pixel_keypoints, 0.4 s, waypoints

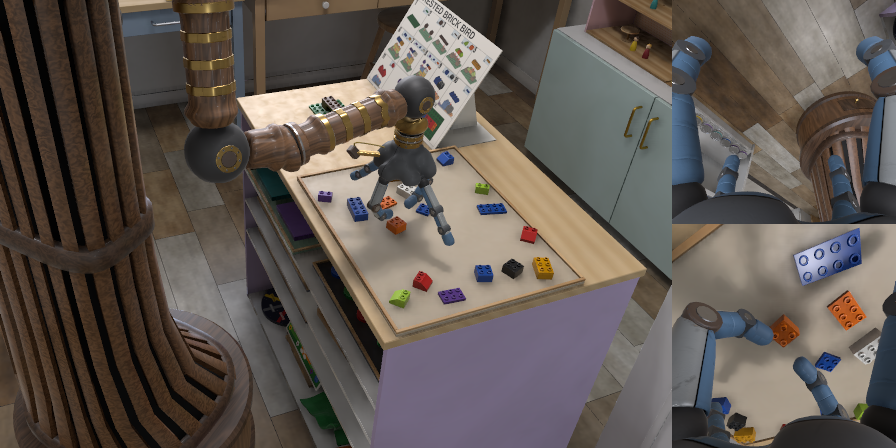R 136 -27 1570, -6 78 62, 76 -37 53, 41, tips 0 -30 162, 144 0 160, 0 30 163, -146 0 157. L -734 -250 2089, -5 78 62, 86 -28 43, 195, tips 0 110 179, 110 0 179, 0 -110 179, -110 0 179. Base. Camera 1787, 5 -78 -62

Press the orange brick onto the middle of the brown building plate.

R567414501550491500571474502t500500500i503500497m500500500r500500500 L241316500 B500500500
